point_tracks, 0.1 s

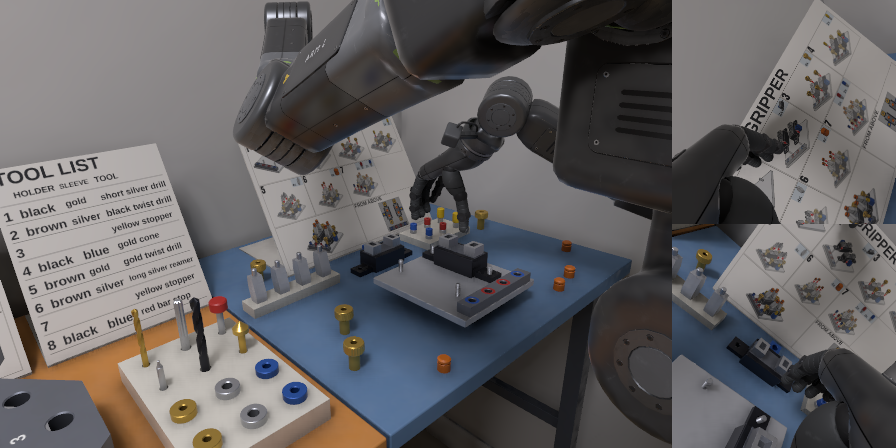R 180 -10 847, 6 93 36, -65 -24 72, 84, tips 15 -3 124, 21 96 126, 4 96 125, -13 97 122, -27 96 107. L -55 -164 925, 4 93 35, 4 35 -93, 96, tips 15 12 123, 21 -106 124, 4 -106 125, -13 -107 122, -28 -104 102. Base. Camera 425, -4 -93 -36
0: (439.3, 149.0, 0.804)
1: (463.5, 224.2, 0.810)
2: (415.3, 210.5, 0.885)
3: (0.015, -0.003, 0.124)
4: (0.021, 0.096, 0.126)
5: (0.004, 0.096, 0.125)
6: (-0.013, 0.097, 0.122)
7: (-0.027, 0.096, 0.107)
10: (302.0, 70.5, 0.883)
11: (305.8, 142.7, 0.871)
12: (306.4, 131.2, 0.979)
13: (0.015, 0.012, 0.123)
14: (0.021, -0.106, 0.124)
15: (0.004, -0.106, 0.125)
16: (-0.013, -0.107, 0.122)
17: (-0.028, -0.104, 0.102)
base: (0.000, 0.000, 0.000)

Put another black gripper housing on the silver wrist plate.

0: (406.5, 149.0, 0.850)
1: (429.2, 220.3, 0.855)
2: (386.3, 207.6, 0.930)
3: (0.015, -0.002, 0.124)
5: (0.004, 0.096, 0.126)
7: (-0.027, 0.097, 0.106)
10: (301.7, 70.7, 0.884)
11: (305.5, 142.8, 0.872)
12: (306.2, 131.4, 0.980)
